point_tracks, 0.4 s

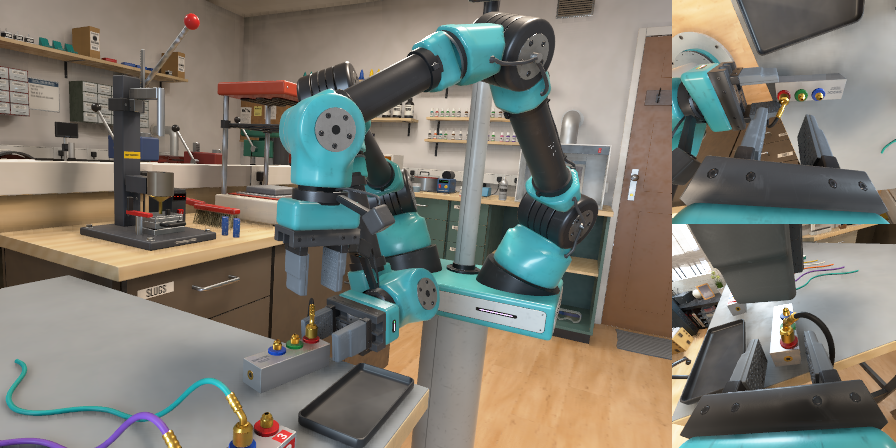R -14 150 593, -70 19 -69, -72 -15 68, 48. L -27 72 573, -7 99 14, -84 2 -54, 40. Camera 268, 6 -99 -15
0: (380.7, 307.9, 0.677)
1: (342.8, 345.1, 0.570)
2: (306.7, 328.7, 0.616)
10: (319.6, 185.7, 0.555)
11: (292.7, 281.7, 0.556)
12: (333.4, 277.6, 0.589)

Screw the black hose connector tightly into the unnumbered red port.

0: (401.5, 281.4, 0.706)
1: (372.4, 313.3, 0.595)
2: (329.9, 297.7, 0.650)
10: (321.3, 152.7, 0.548)
11: (295.1, 250.4, 0.548)
12: (334.3, 247.0, 0.584)
